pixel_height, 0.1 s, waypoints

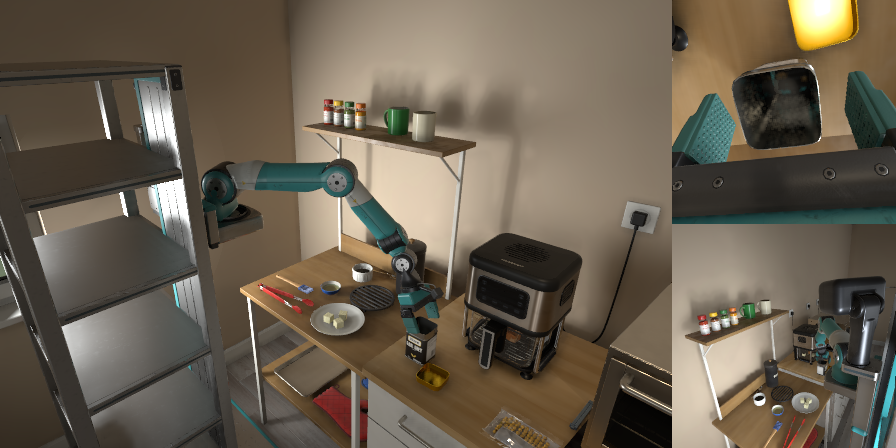R 247 765 1054, 29 91 -31, -71 -1 -71, 94. Camera 950, -1 39 92, 100 2 0

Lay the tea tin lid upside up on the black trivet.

R422325168501501500500
